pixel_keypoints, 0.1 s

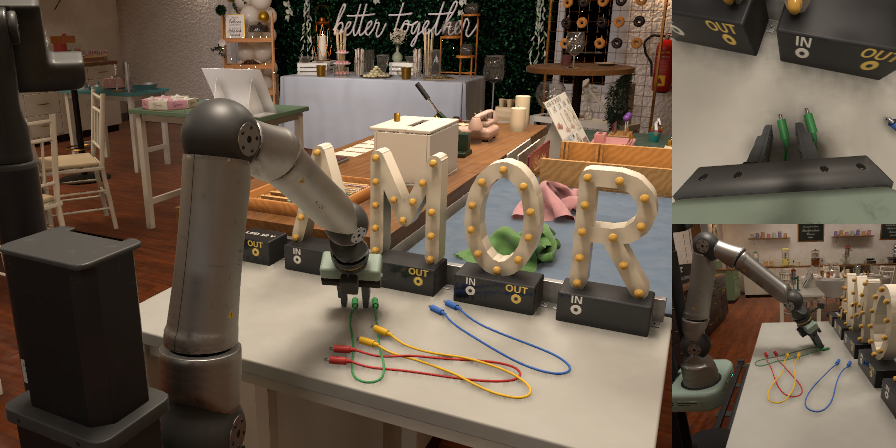R 38 150 1328, 9 68 73, 99 4 -16, 32. Base. Camera 1353, -1 -96 -30

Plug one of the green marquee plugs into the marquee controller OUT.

R514554500 B500500500
